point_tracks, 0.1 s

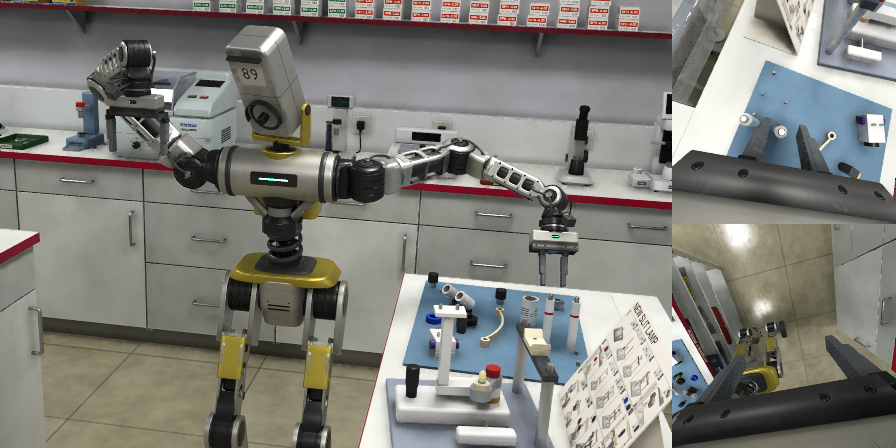R -446 -171 1831, -4 96 28, -99 -8 15, 110. L 528 141 1975, -7 97 -24, -100 -6 5, 37. Base. Camera 846, 4 -96 -28
0: (135.8, 93.6, 1.797)
1: (164.9, 149.0, 1.821)
2: (110.1, 145.0, 1.840)
10: (552.2, 233.1, 2.004)
11: (540.2, 280.4, 1.977)
12: (563.7, 281.8, 1.974)
base: (0.000, 0.000, 0.000)

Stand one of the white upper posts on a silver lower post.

0: (135.8, 93.6, 1.797)
1: (164.9, 149.0, 1.821)
2: (110.1, 145.1, 1.840)
10: (551.9, 234.9, 2.004)
11: (539.9, 282.2, 1.977)
12: (563.4, 283.6, 1.974)
